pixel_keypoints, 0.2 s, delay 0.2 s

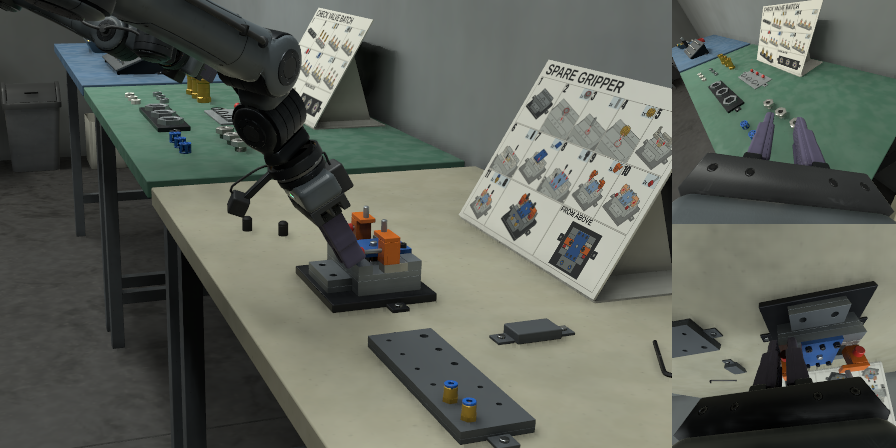R 16 36 1242, 46 79 41, -34 -27 90, 13. L -271 -311 1982, 30 12 95, 84 44 -32, 29. Base. Camera 455, 2 -96 -28

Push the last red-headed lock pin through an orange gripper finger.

R471426501517544505512536496 B500500500
